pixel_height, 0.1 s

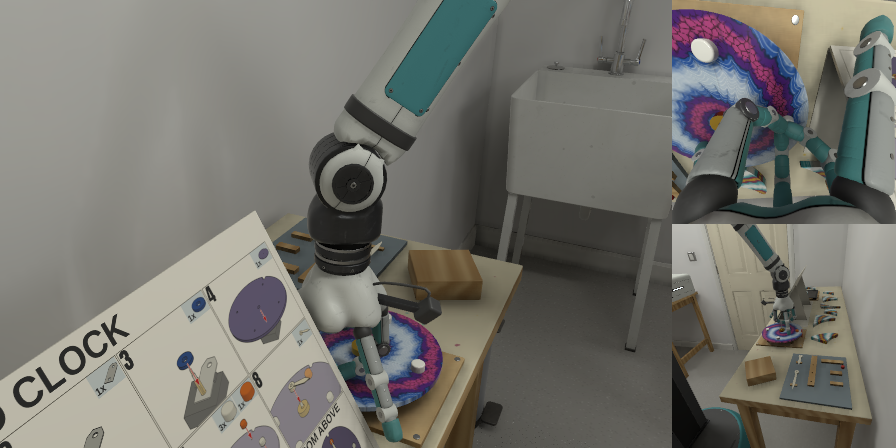R 4 480 582, -3 100 -5, -97 -4 -22, 0, tips 0 -6 132, 106 -35 135, 5 3 132, -7 4 132, -105 -34 136. Base. Camera 524, 0 43 90, 100 -1 0

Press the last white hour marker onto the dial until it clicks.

R339387031501500499500t500502500i500501500m497499501r503499499l503501502 B500500500
